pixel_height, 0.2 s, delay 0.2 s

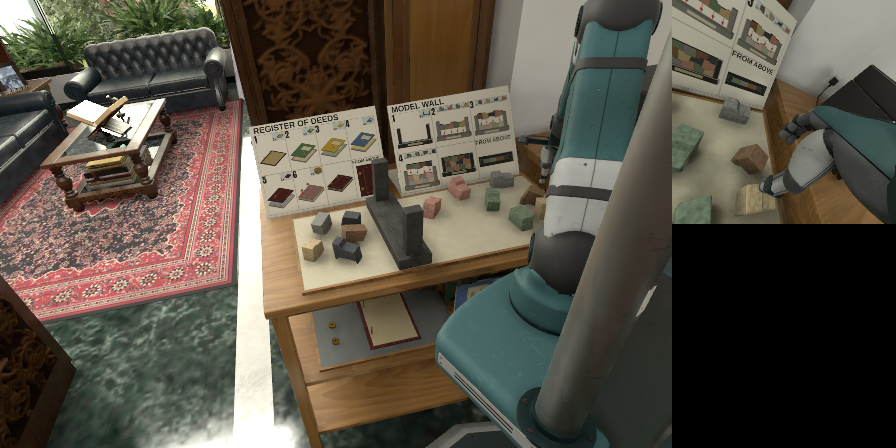R 523 596 974, -2 100 8, 47 -6 88, 65, tips 15 7 125, 24 87 125, 6 87 125. Base. Camera 733, -6 59 81, 99 11 0

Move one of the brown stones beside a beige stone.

R536179094494498503501t500499500i500500500m500500500 B500500500
